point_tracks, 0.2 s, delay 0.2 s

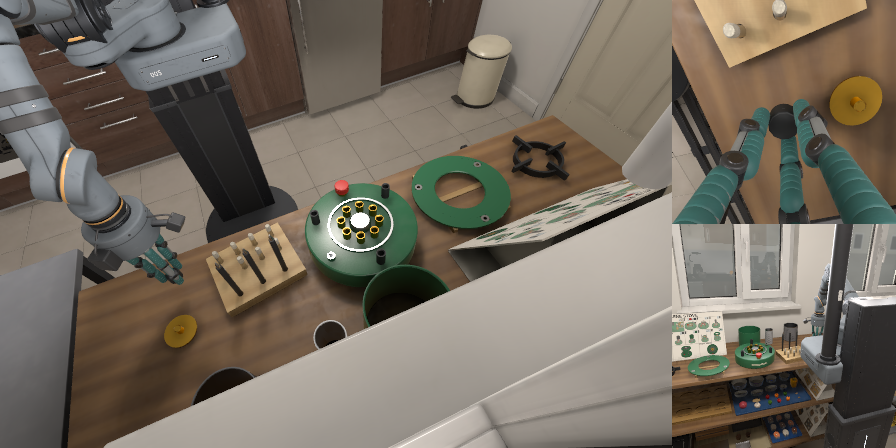R -349 105 697, 9 59 80, 77 47 -43, 28. Base. Camera 687, -9 -57 -82
0: (138.1, 241.9, 0.600)
1: (164.5, 266.5, 0.707)
2: (177.1, 278.5, 0.687)
base: (0.000, 0.000, 0.000)

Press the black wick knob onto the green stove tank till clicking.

0: (186.3, 212.1, 0.608)
1: (205.1, 241.8, 0.713)
2: (219.3, 249.6, 0.698)
